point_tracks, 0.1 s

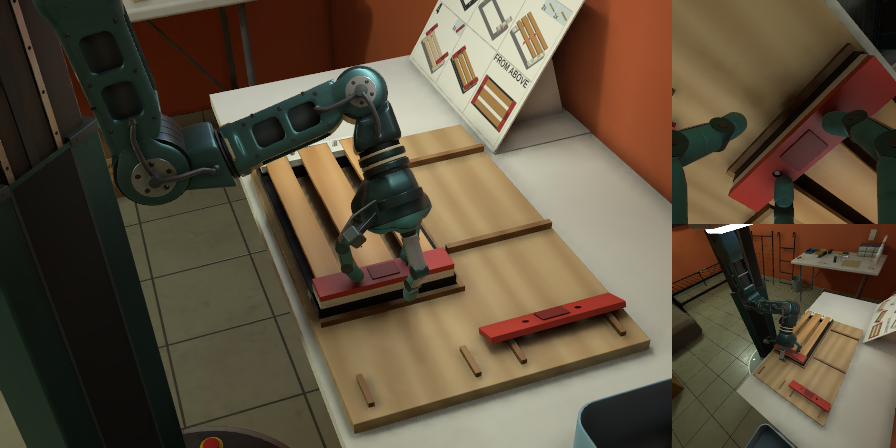R 75 63 1100, 5 80 60, -48 -51 72, 71, tips 0 -44 153, 39 23 153, -36 21 152. Base. Camera 1590, -7 -80 -59
0: (389.9, 196.7, 1.028)
1: (409.3, 289.4, 1.068)
2: (373.5, 251.8, 1.133)
3: (0.000, -0.044, 0.153)
4: (0.039, 0.023, 0.153)
5: (-0.036, 0.021, 0.152)
base: (0.000, 0.000, 0.000)

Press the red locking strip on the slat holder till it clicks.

0: (387.9, 212.9, 1.044)
1: (405.9, 300.3, 1.087)
2: (376.3, 269.2, 1.143)
4: (0.033, 0.019, 0.156)
5: (-0.037, 0.021, 0.152)
